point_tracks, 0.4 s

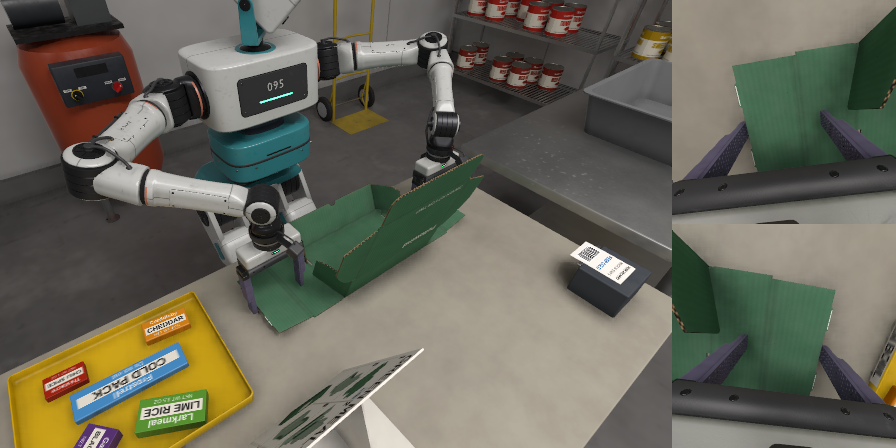R -136 158 921, 1 75 66, -78 42 -47, 115. L 266 -50 1171, -3 77 64, -77 39 -50, 115. Base. Camera 734, 1 -76 -65
0: (269.9, 255.3, 0.842)
1: (300.0, 277.5, 0.953)
2: (250.1, 307.0, 0.889)
10: (433.7, 170.6, 1.094)
11: (410.5, 214.4, 1.137)
12: (441.0, 197.5, 1.204)
base: (0.000, 0.000, 0.000)

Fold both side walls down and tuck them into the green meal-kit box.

0: (272.1, 254.6, 0.845)
1: (301.9, 276.8, 0.956)
2: (252.0, 306.2, 0.892)
10: (432.4, 171.7, 1.092)
11: (408.9, 215.5, 1.134)
12: (439.7, 198.6, 1.202)
